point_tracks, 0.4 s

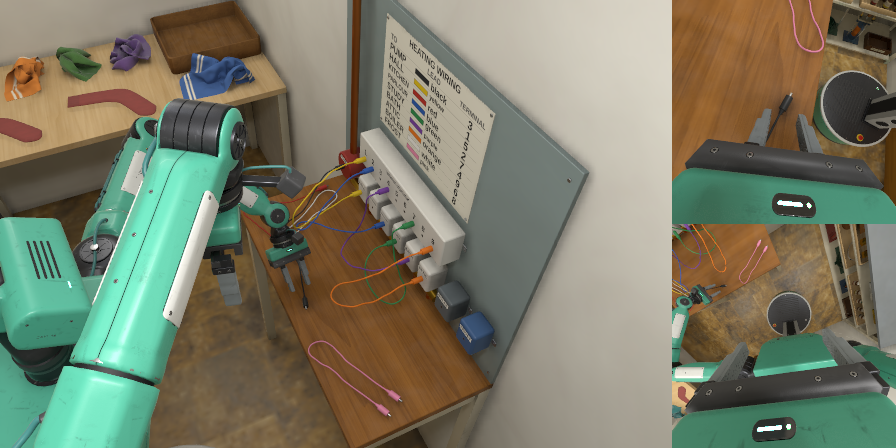R -139 47 734, 0 67 74, 16 73 -66, 110. L -102 167 1546, 31 92 23, -87 37 -32, 38. Base. Camera 2110, -1 -67 -74
0: (215.0, 194.5, 0.645)
1: (228.3, 222.8, 0.777)
2: (231.5, 299.1, 0.691)
10: (284.1, 243.3, 1.519)
11: (289.0, 286.9, 1.537)
12: (307.4, 278.6, 1.555)
base: (0.000, 0.000, 0.000)

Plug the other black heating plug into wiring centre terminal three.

0: (215.4, 194.7, 0.645)
1: (228.7, 222.9, 0.777)
2: (232.0, 299.3, 0.691)
10: (289.7, 255.0, 1.523)
11: (293.7, 298.4, 1.541)
12: (312.2, 290.4, 1.559)
